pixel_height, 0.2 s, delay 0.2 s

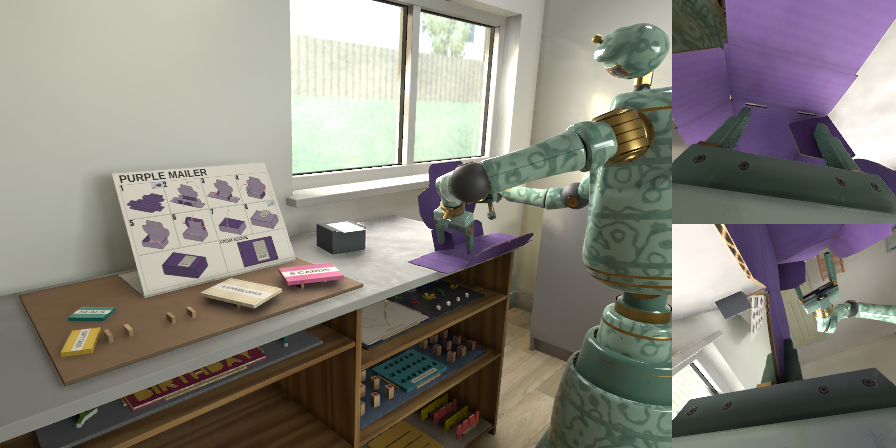R 466 299 1606, -73 6 -68, 66 -16 -73, 3. L 375 393 1370, 20 93 32, -69 -10 71, 89. Base. Camera 440, 0 23 97, 100 -1 0

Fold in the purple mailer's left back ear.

R465200141500500501497 L457242039488501514500 B500500500
